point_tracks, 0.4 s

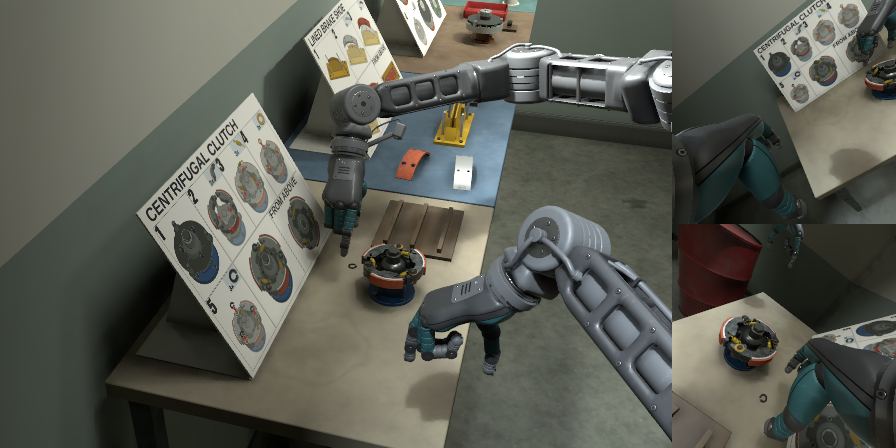R 24 18 1325, 0 84 54, -22 53 -82, 50, tips 15 4 124, 15 93 126, 6 44 74, -10 40 66. L 138 165 926, 0 84 54, 97 13 -20, 56, tips 15 2 124, 15 -95 126, 6 -43 74, -10 -40 66. Base. Camera 802, 1 -84 -55
0: (349.3, 173.3, 1.261)
1: (352.6, 222.9, 1.354)
2: (344.5, 244.2, 1.297)
3: (0.015, 0.004, 0.124)
4: (0.015, 0.093, 0.126)
5: (0.006, 0.044, 0.074)
6: (-0.010, 0.040, 0.066)
10: (457.0, 279.4, 0.861)
11: (479.2, 363.0, 0.918)
12: (417.2, 352.7, 0.933)
13: (0.015, 0.002, 0.124)
14: (0.015, -0.095, 0.126)
15: (0.006, -0.043, 0.074)
16: (-0.010, -0.040, 0.066)
base: (0.000, 0.000, 0.000)

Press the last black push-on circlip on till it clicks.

0: (342.8, 191.7, 1.280)
1: (343.8, 242.9, 1.364)
2: (340.4, 256.8, 1.327)
3: (0.017, 0.023, 0.107)
4: (0.016, 0.074, 0.108)
5: (0.006, 0.043, 0.074)
10: (456.8, 279.3, 0.861)
11: (479.1, 362.9, 0.918)
12: (417.0, 352.6, 0.933)
15: (0.006, -0.044, 0.074)
